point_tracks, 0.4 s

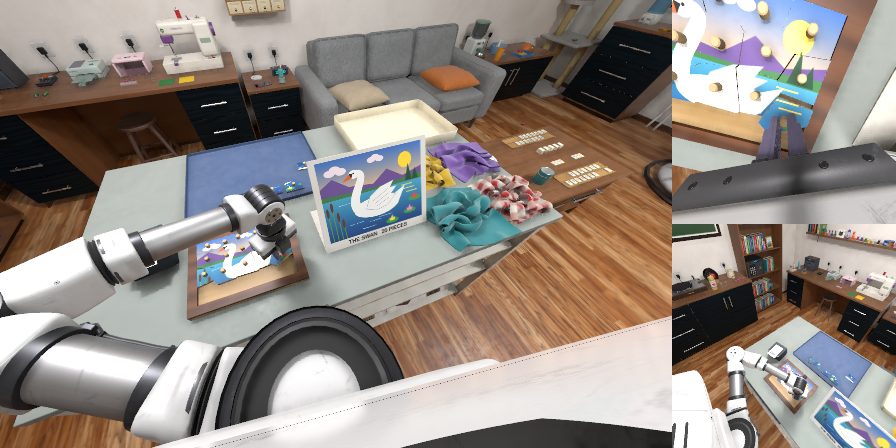R -162 83 641, -7 55 83, 65 -61 46, 10. Base. Camera 612, 0 -60 -80
0: (271.4, 230.3, 0.541)
1: (274.2, 255.6, 0.634)
2: (282.3, 248.5, 0.648)
base: (0.000, 0.000, 0.000)

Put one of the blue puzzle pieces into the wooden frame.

0: (272.0, 230.8, 0.543)
1: (276.1, 254.9, 0.638)
2: (281.4, 250.1, 0.647)
